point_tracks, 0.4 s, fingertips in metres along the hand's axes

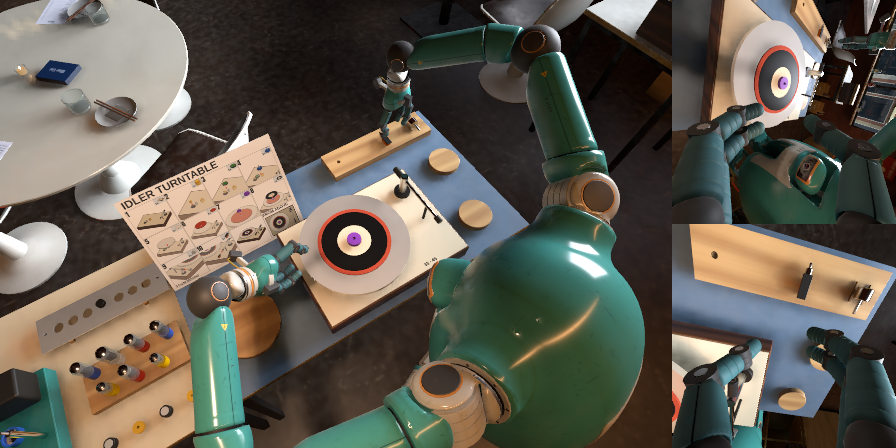R 170 -291 1179, 5 51 86, 69 -64 34, 50, tips 0 -34 145, 12 33 147, -12 33 147. L -83 80 858, 55 -18 82, 40 -80 -45, 44, tips 0 31 145, 12 -30 147, -12 -30 146. Base. Camera 1063, -4 -49 -87
0: (396.0, 92.5, 1.076)
1: (385.0, 131.2, 1.167)
2: (400.1, 117.9, 1.191)
3 thumb: (0.000, -0.034, 0.145)
4 index: (0.012, 0.033, 0.147)
5 middle: (-0.012, 0.033, 0.147)
10: (256.8, 276.5, 0.760)
11: (301.7, 248.9, 0.844)
12: (291.2, 271.5, 0.873)
13 thumb: (0.000, 0.031, 0.145)
14 index: (0.012, -0.030, 0.147)
15 middle: (-0.012, -0.030, 0.146)
base: (0.000, 0.000, 0.000)

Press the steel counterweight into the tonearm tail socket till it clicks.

0: (406.4, 86.8, 1.154)
1: (395.4, 123.2, 1.246)
2: (409.5, 110.8, 1.269)
5 middle: (-0.012, 0.033, 0.146)
10: (256.8, 276.5, 0.760)
11: (301.7, 248.9, 0.844)
12: (291.2, 271.4, 0.872)
13 thumb: (0.000, 0.031, 0.146)
14 index: (0.012, -0.030, 0.146)
